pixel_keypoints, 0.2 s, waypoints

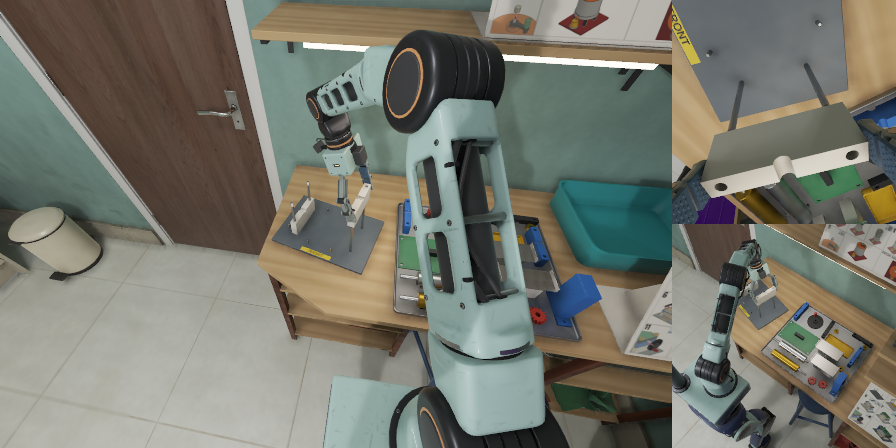R 67 -59 772, 31 71 63, 40 -70 59, 123. Base. Camera 738, 0 -64 -77

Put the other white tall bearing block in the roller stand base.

R511412502515492506531444498 B500500500
